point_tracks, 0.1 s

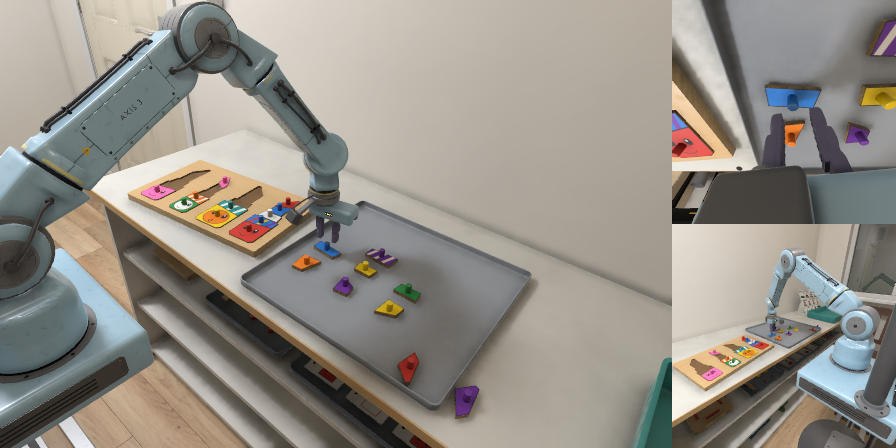R -30 20 1021, -4 83 55, 88 29 -37, 26. Base. Camera 637, 4 -83 -55
0: (323.0, 185.4, 0.955)
1: (313.0, 228.9, 1.029)
2: (330.7, 234.8, 1.012)
base: (0.000, 0.000, 0.000)

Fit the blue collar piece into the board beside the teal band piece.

0: (323.2, 187.6, 0.959)
1: (313.3, 230.7, 1.034)
2: (330.9, 236.7, 1.016)
